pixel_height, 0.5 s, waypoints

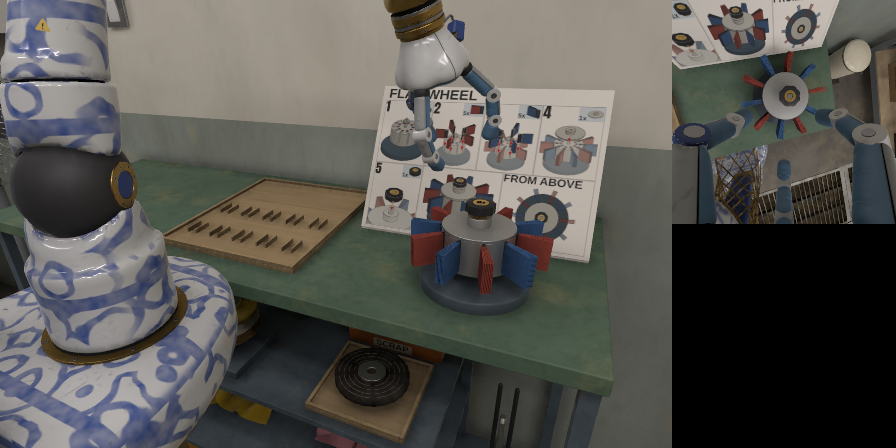R 148 166 601, 32 94 13, 41 -1 -91, 80, tips 0 -48 147, 41 24 147, -42 24 147. Base. Camera 411, -2 43 90, 100 5 0

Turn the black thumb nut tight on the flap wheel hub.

done
